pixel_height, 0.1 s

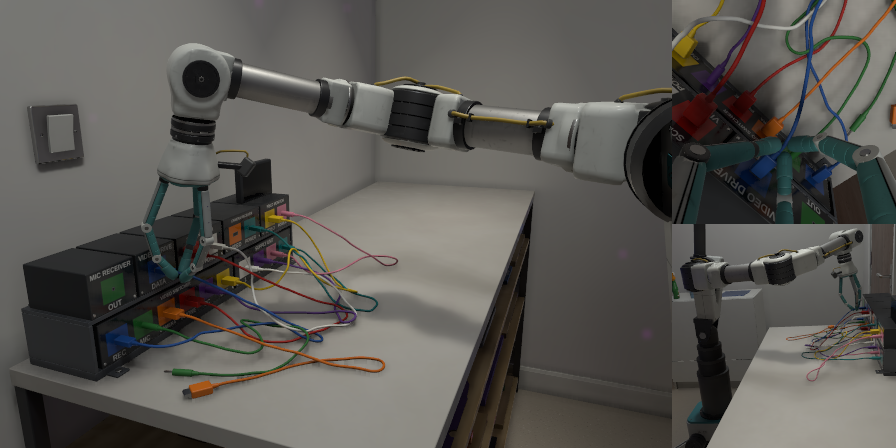R -239 272 776, -19 98 8, -15 6 -99, 6, tips 0 -10 200, 9 5 201, -7 5 200. Base. Camera 393, 0 25 97, 100 1 0

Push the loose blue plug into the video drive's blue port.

R179270121500500500494t500500499i493496499m503498499 B500500500
